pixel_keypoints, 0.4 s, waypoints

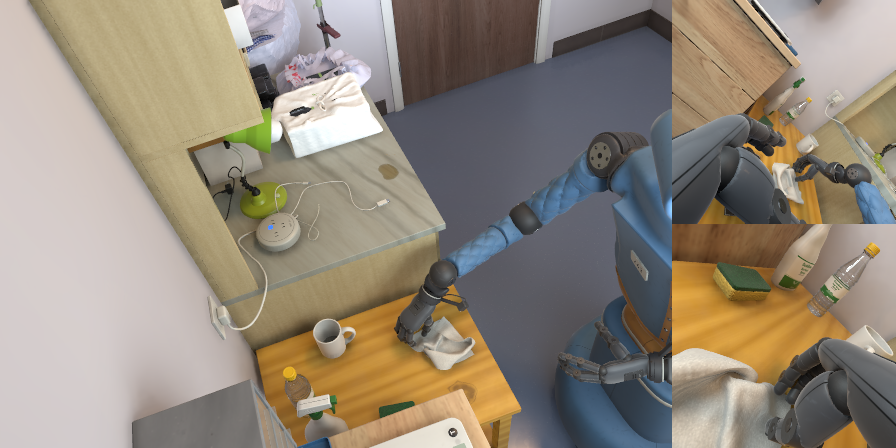R 231 318 1544, 16 66 73, -85 46 -23, 25, tips 17 26 124, 25 68 125, 6 68 125, -15 69 121. L 564 273 1253, -53 -46 71, 77 -61 18, 96, tips 17 13 122, 29 -106 124, 6 -107 125, -18 -107 121. Camera 1914, -19 -65 -74

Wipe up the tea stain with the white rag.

R578633502588660502573674501t500500500i500501500m500500500r500500500 L791727500
